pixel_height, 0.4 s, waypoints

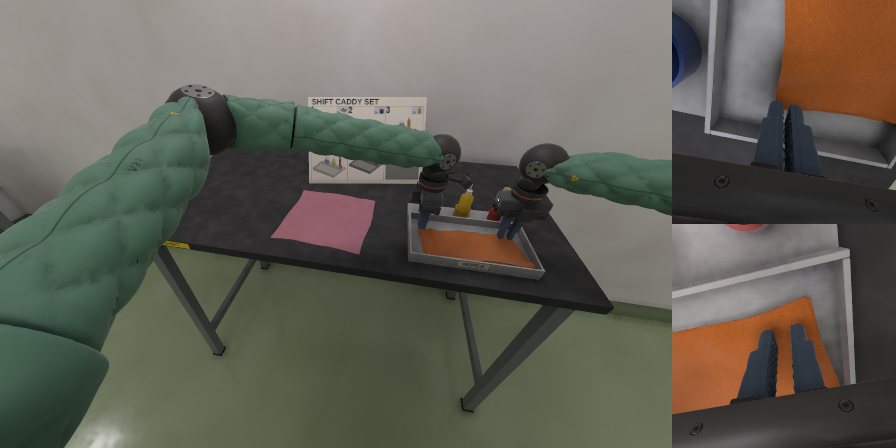R 459 479 534, 1 100 0, 98 -1 -19, 13. L 241 472 573, 0 100 0, -19 0 -98, 4. Base. Camera 512, 0 64 77, 100 0 0

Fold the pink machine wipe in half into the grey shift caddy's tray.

R510223069 L429212084500500500503 B500500500
